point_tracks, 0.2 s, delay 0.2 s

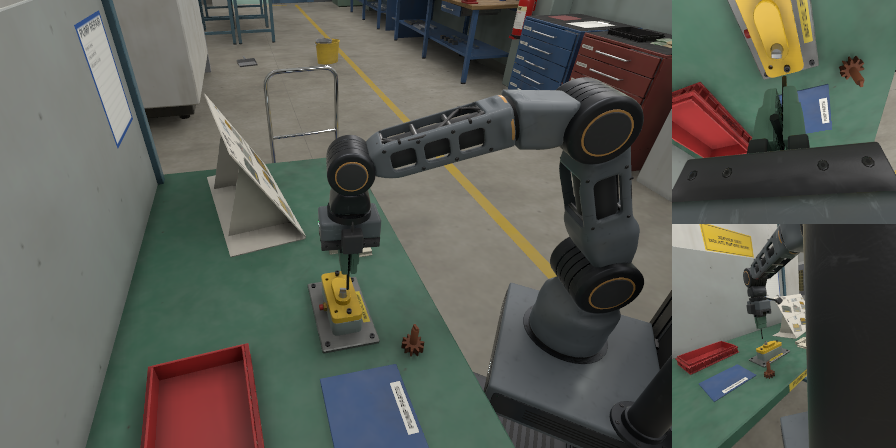R 21 66 700, 0 81 58, 99 -7 9, 4. Base. Camera 633, -1 -81 -59
0: (348.2, 203.2, 0.630)
1: (340.0, 261.7, 0.699)
2: (353.9, 260.6, 0.701)
base: (0.000, 0.000, 0.000)

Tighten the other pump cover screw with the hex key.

0: (343.8, 197.6, 0.642)
1: (340.5, 258.0, 0.706)
2: (346.2, 251.7, 0.720)
